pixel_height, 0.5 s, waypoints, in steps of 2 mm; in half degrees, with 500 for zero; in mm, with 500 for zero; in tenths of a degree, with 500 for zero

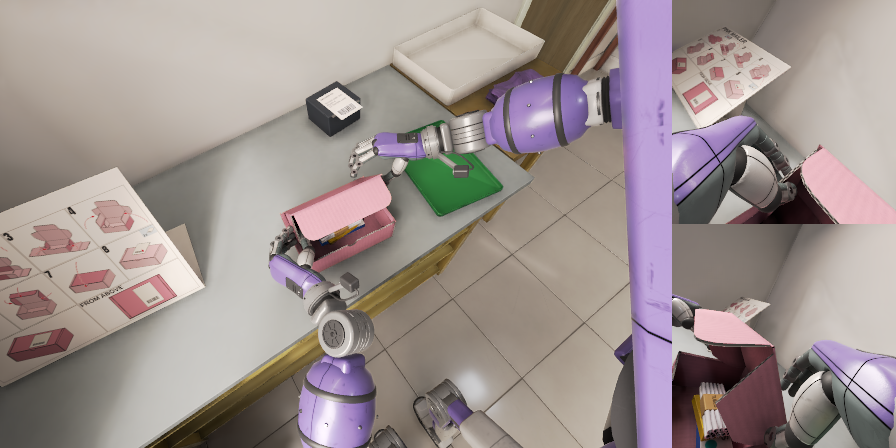R 39 536 421, -54 83 -10, -83 -52 17, 46, tips 15 16 124, 21 77 125, 4 78 125, -12 78 122. L -110 533 282, 1 30 95, 99 11 -5, 4, tips 16 -38 123, 21 -58 126, 4 -56 125, -12 -53 121. Base. Camera 1453, -5 87 49, 100 6 0

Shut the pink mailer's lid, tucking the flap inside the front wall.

R365186446501500500501t500500500i500500500r500500500 L295233460500500500496t499497500i500502499m500500500r500501499 B500500500
